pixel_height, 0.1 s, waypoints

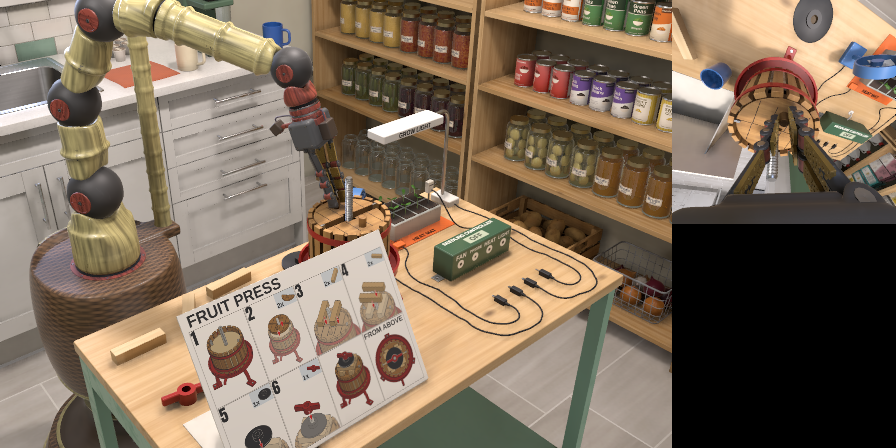R -10 700 1337, 29 95 -13, 41 -1 91, 15. Base. Camera 948, 0 50 87, 100 1 0

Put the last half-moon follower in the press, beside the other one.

R333200238500500500511 B500500500
